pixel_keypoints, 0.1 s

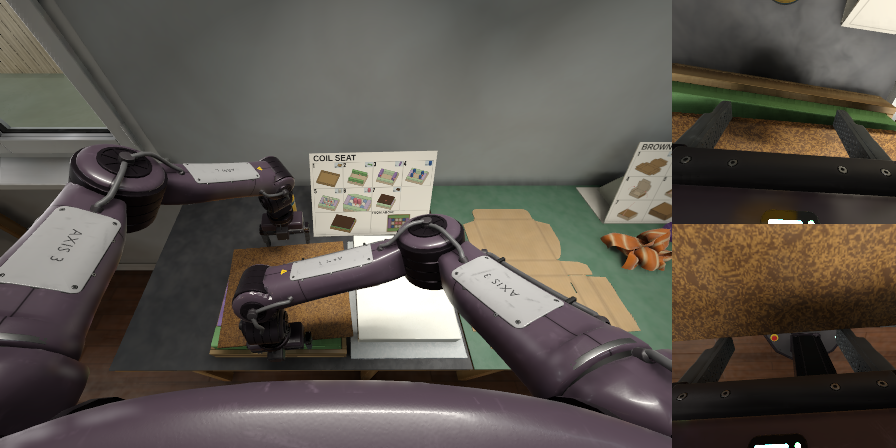R -127 300 644, 0 58 82, 100 -7 4, 110. L -149 55 815, 0 60 80, 100 -6 5, 110. Base. Head 0 54. Camera 816, 0 -59 -81

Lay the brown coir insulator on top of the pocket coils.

R428659505412676511464674503 L443494498469530493431530499 B500500500
